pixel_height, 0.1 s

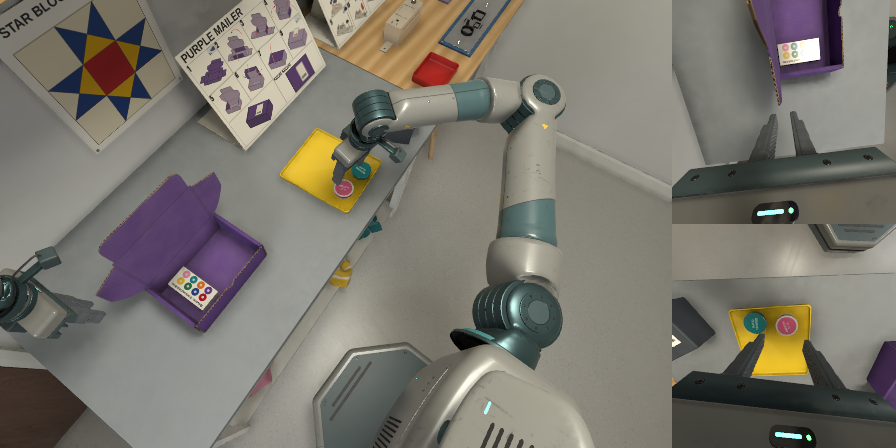R 42 800 511, -14 98 14, -70 0 -72, 71. L -474 739 138, 6 99 9, 83 0 -56, 24. Base. Camera 911, 1 91 41, 100 -1 0

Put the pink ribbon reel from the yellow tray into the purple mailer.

R344177071 L090311172 B500500500
